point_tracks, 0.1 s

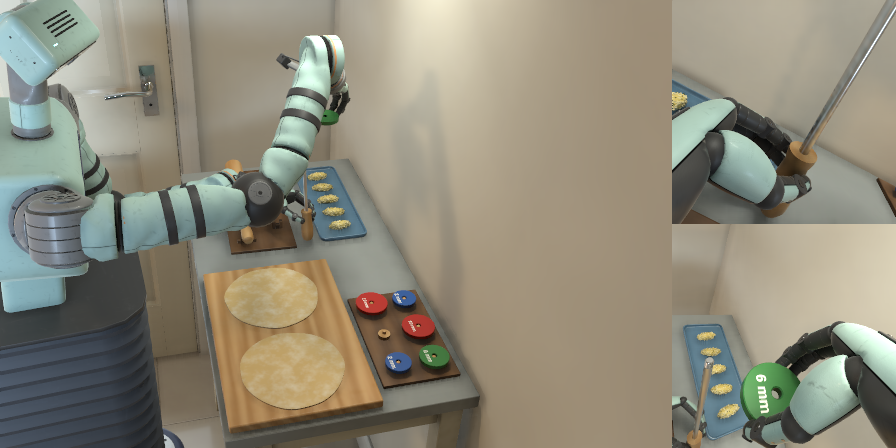R -22 -220 1473, -25 70 67, 60 -43 67, 51, tips 13 5 105, 18 68 105, 4 69 105. L -67 -16 1644, 66 63 -40, -71 37 -60, 17, tips 13 -24 104, 18 -52 105, 3 -54 105. Base. Camera 979, 3 -83 -56
0: (339.6, 64.3, 1.392)
1: (313.4, 120.1, 1.449)
2: (334.8, 108.6, 1.497)
3: (0.013, 0.005, 0.105)
4: (0.018, 0.068, 0.105)
5: (0.004, 0.069, 0.105)
10: (271.8, 183.6, 1.692)
11: (299.3, 218.8, 1.633)
12: (311.2, 212.9, 1.655)
13: (0.013, -0.024, 0.104)
14: (0.018, -0.052, 0.105)
15: (0.003, -0.054, 0.105)
base: (0.000, 0.000, 0.000)

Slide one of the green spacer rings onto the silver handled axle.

0: (339.6, 64.3, 1.392)
1: (315.7, 118.8, 1.454)
2: (332.6, 109.7, 1.492)
3: (0.014, 0.020, 0.104)
4: (0.017, 0.060, 0.104)
5: (0.003, 0.063, 0.104)
10: (271.8, 183.5, 1.692)
11: (301.6, 217.5, 1.637)
12: (308.8, 214.0, 1.650)
13: (0.016, -0.037, 0.100)
14: (0.017, -0.043, 0.102)
15: (0.004, -0.049, 0.103)
